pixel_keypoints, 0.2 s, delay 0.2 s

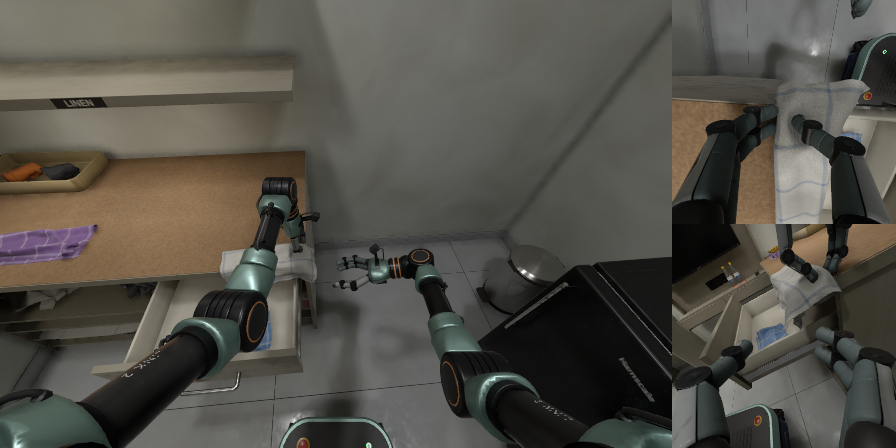R 12 151 758, -96 16 23, 13 -45 88, 69, tips 0 -44 145, 12 43 146, -12 43 146. L -116 64 811, 10 63 77, 9 77 -63, 15, tips 0 17 146, 12 -15 147, -12 -16 148. Base. Head 0 48. Camera 1465, 0 -67 -74

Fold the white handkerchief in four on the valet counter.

R543567500501590494505559505t500500500i500501500m500500500 L454496495463535501463528489t500491500i500509500m500510499 B500500500
